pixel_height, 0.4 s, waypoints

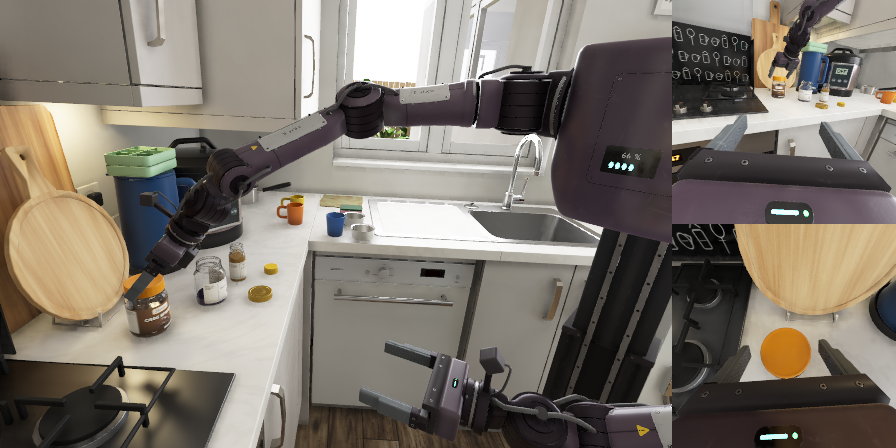R -366 361 620, -64 76 -6, -10 0 99, 98. L 87 393 431, -90 0 44, 44 0 90, 104. Camera 477, 2 34 94, 100 -4 0

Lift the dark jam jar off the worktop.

R162255161500503491483 L378356085499505500494
